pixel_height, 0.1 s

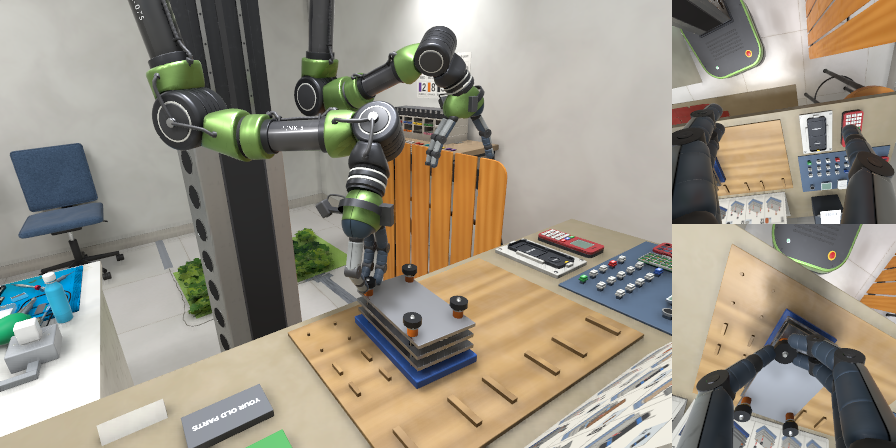R 29 324 558, 1 100 0, 47 -1 88, 13, tips 0 -17 144, 12 13 145, -12 15 145. L 272 208 889, 0 100 0, 97 0 26, 126, tips 0 75 145, 12 -74 147, -12 -74 147. Base. Camera 429, -2 37 93, 100 7 0

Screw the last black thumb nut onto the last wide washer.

R366278106500537501487t500523489i500485494m500483493 L460155222 B500500500
